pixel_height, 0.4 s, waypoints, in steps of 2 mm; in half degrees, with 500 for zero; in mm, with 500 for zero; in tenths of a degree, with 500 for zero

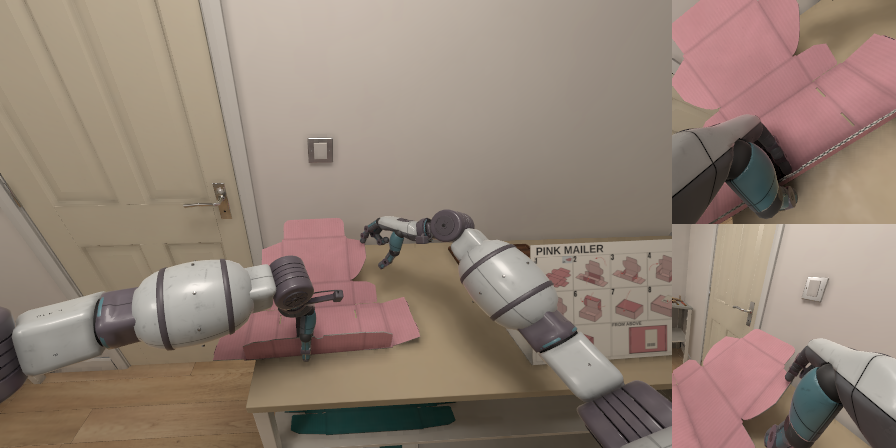R 116 504 671, -45 89 10, -51 -34 79, 54, tips 22 7 153, 22 108 154, 9 54 93. L -78 635 434, 3 93 -37, 10 -37 -92, 20, tips 22 -28 153, 29 -67 151, 6 -71 151. Base. Camera 1456, 0 52 86, 100 0 0

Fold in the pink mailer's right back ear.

R374250472489510504500t500500500i500500500m500500500 L305350404497500500507t500498500i500491503m500492504 B500500500
